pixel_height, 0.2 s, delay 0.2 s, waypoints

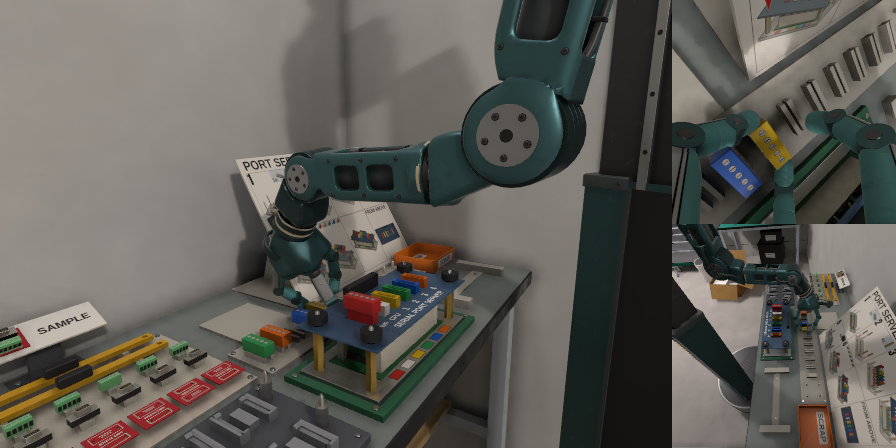R -29 279 675, 29 87 40, 96 -25 -15, 49, tips 0 -33 153, 26 15 153, -30 17 153. Base. Camera 320, -1 22 98, 100 3 0

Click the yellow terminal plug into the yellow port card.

R322298041500500500451t500525489i471483482m533481482 B500500500
